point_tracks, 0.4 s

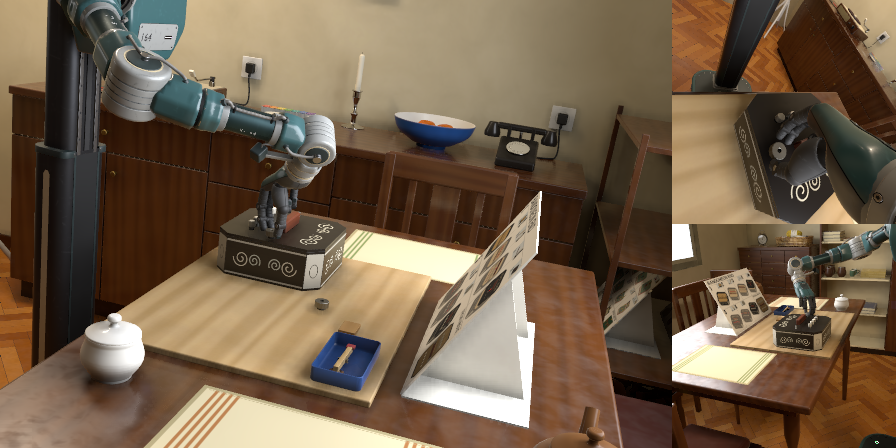R -124 7 1495, -12 95 28, -48 -31 82, 30, tips 15 24 124, 24 70 126, 7 69 125, -10 40 66, -21 39 60. Base. Camera 1321, 13 -95 -28
0: (278.0, 166.5, 1.461)
1: (277.1, 230.4, 1.475)
2: (266.3, 222.5, 1.516)
3: (0.015, 0.024, 0.124)
4: (0.024, 0.070, 0.126)
5: (0.007, 0.069, 0.125)
6: (-0.010, 0.040, 0.066)
7: (-0.021, 0.039, 0.060)
base: (0.000, 0.000, 0.000)

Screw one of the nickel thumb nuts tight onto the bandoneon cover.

0: (277.4, 167.9, 1.463)
1: (279.9, 229.3, 1.494)
2: (261.1, 226.1, 1.498)
3: (0.015, 0.031, 0.124)
4: (0.024, 0.061, 0.126)
5: (0.007, 0.063, 0.125)
